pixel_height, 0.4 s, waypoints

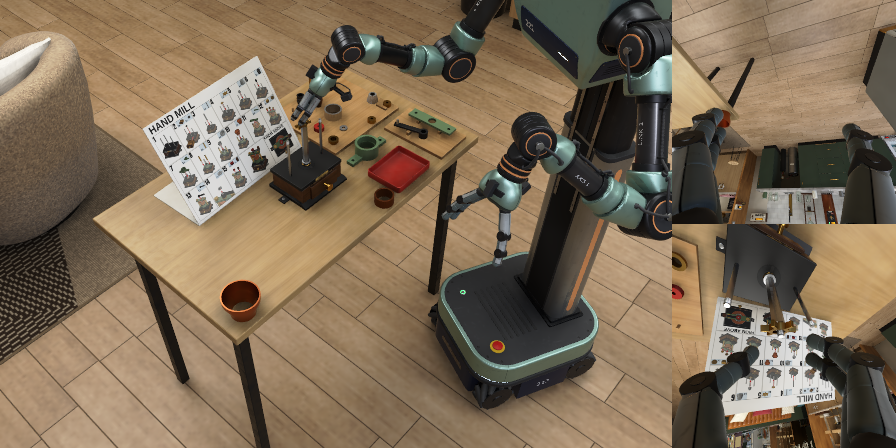R -112 1128 1467, -52 86 0, -25 -15 -96, 52, tips 0 -37 146, 12 33 147, -12 32 147. L 253 1031 933, -39 89 -23, 51 0 -86, 126, tips 0 75 145, 12 -74 147, -12 -74 147. Base. Camera 1382, -2 73 69, 100 2 0

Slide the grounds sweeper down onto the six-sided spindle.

R301113249499493504493t500504499i500498499m500498499 L473235351500500500500 B500500500
